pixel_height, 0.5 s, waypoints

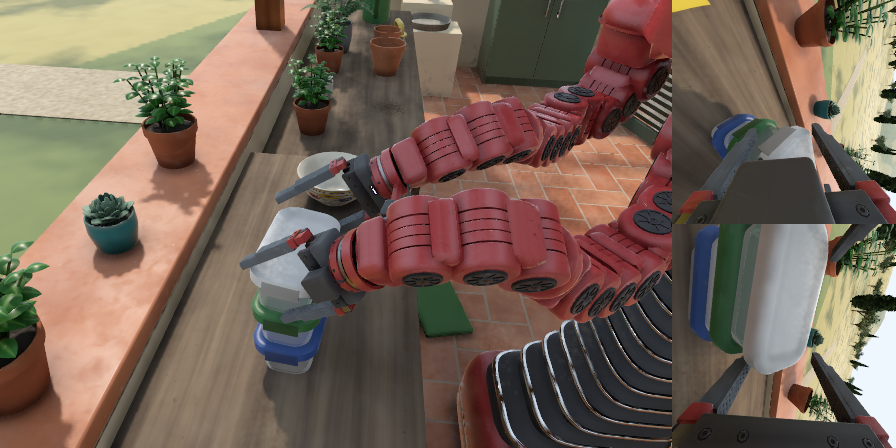R -40 445 604, -84 55 4, -55 -84 1, 80. L -70 448 450, -70 63 34, -57 -77 28, 80. Camera 632, 2 60 80, 100 -3 0

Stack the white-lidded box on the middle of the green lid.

R323192209498499500501 L280297208501500500500
